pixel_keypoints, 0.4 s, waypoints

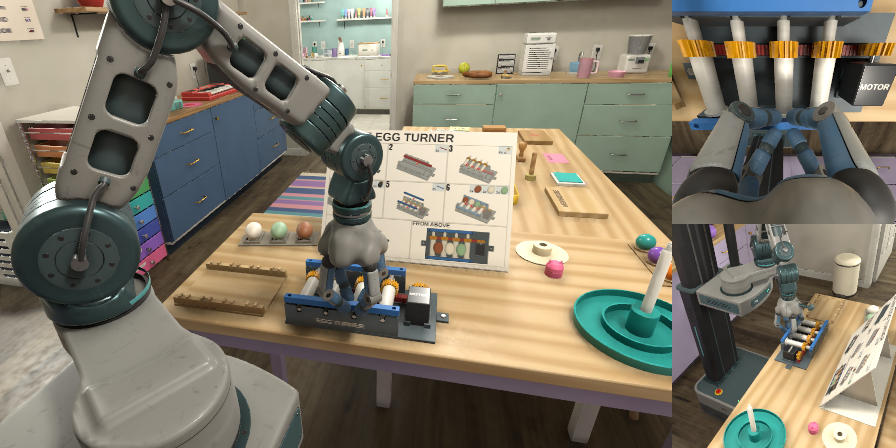R 31 132 692, 4 89 45, 52 36 -78, 16, tips 0 -18 156, 18 0 156, 0 18 157, -18 0 156. Base. Camera 493, -4 -89 -44

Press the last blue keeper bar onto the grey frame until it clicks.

R516528505513613496520622514t500520488i468500478m500467477r531500479 B500500500
